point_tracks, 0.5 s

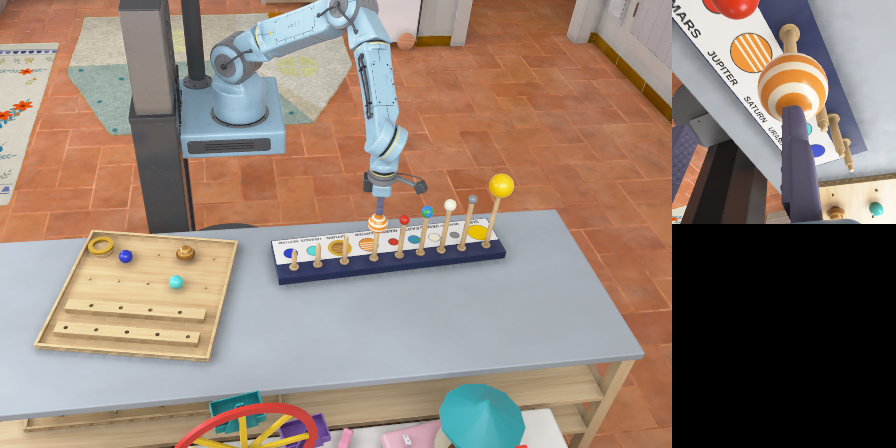R 105 -37 1612, -3 76 65, -5 64 -76, 58. Camera 1199, 5 -76 -65
0: (382.5, 166.6, 1.534)
1: (378.7, 197.5, 1.641)
2: (378.7, 217.9, 1.582)

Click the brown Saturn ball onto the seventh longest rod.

0: (347.8, 162.1, 1.525)
1: (362.5, 192.0, 1.628)
2: (361.8, 213.1, 1.566)
